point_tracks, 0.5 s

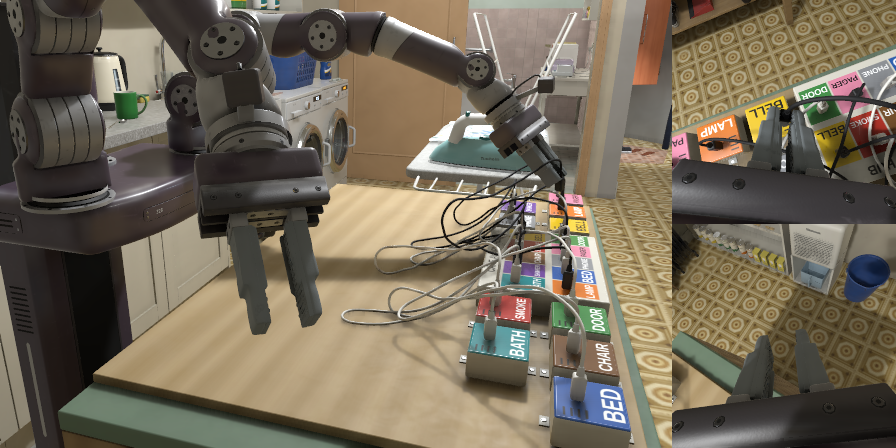R -37 61 420, 23 88 -41, -94 10 -32, 26. L 376 -84 1017, 59 80 -7, -69 46 -55, 12. Base. Camera 390, 0 -95 -32
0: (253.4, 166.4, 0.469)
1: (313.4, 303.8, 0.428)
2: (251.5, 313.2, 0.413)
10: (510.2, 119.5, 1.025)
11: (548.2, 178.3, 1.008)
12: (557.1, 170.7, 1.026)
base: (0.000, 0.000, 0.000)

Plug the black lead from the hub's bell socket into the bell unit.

0: (253.2, 166.2, 0.469)
1: (313.1, 303.6, 0.428)
2: (251.2, 313.0, 0.413)
10: (514.6, 141.7, 1.062)
11: (557.3, 194.5, 1.044)
12: (558.8, 191.8, 1.061)
